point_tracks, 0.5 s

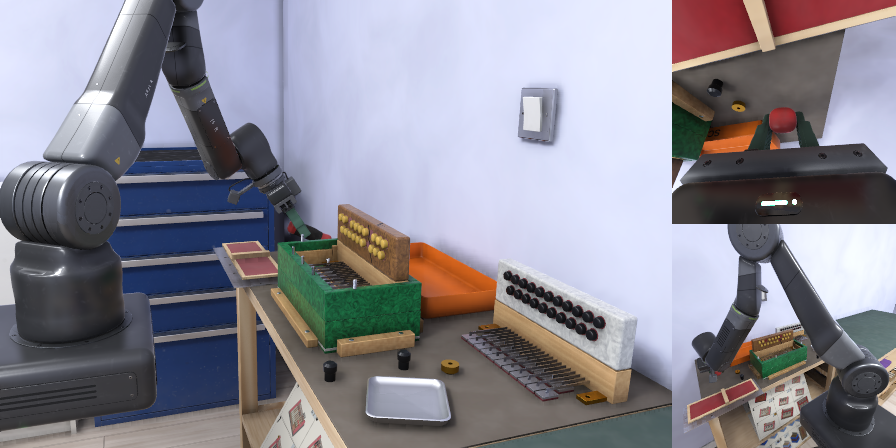R -74 13 1315, 51 80 30, -20 -23 95, 32. Base. Camera 387, 1 -97 -23
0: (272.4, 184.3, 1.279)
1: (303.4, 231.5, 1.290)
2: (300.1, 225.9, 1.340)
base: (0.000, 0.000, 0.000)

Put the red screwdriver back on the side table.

0: (269.4, 206.3, 1.287)
1: (297.4, 252.3, 1.313)
2: (296.2, 249.8, 1.332)
